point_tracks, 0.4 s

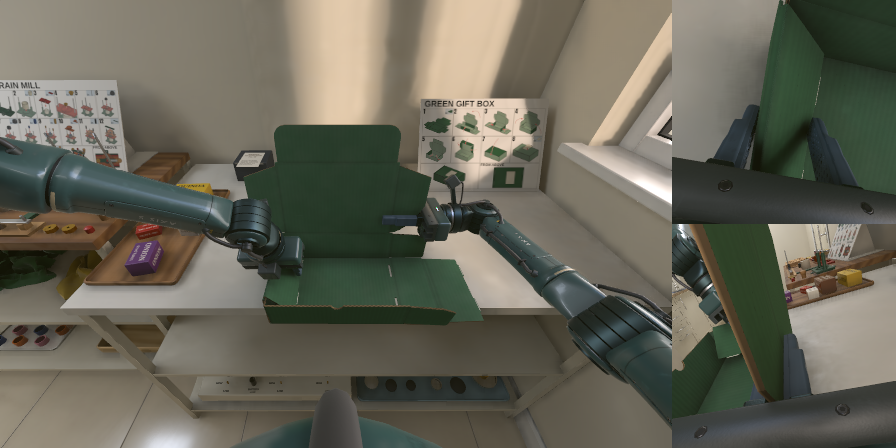R 116 -12 587, -100 1 2, 1 -58 81, 2. L -110 101 567, 9 48 87, 100 -3 -8, 46. Base. Head 0 39. Camera 480, 0 -78 -63
0: (439.9, 217.1, 0.585)
1: (387.2, 220.4, 0.578)
2: (385.7, 214.8, 0.596)
10: (267.1, 247.0, 0.462)
11: (299.3, 268.9, 0.564)
12: (269.7, 269.4, 0.570)
base: (0.000, 0.000, 0.000)
head: (-0.001, 0.681)

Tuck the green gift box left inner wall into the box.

0: (439.0, 217.7, 0.587)
1: (386.3, 220.8, 0.582)
2: (385.0, 215.8, 0.598)
10: (265.8, 252.7, 0.471)
11: (289.9, 275.2, 0.574)
12: (265.7, 274.8, 0.574)
head: (-0.002, 0.681)
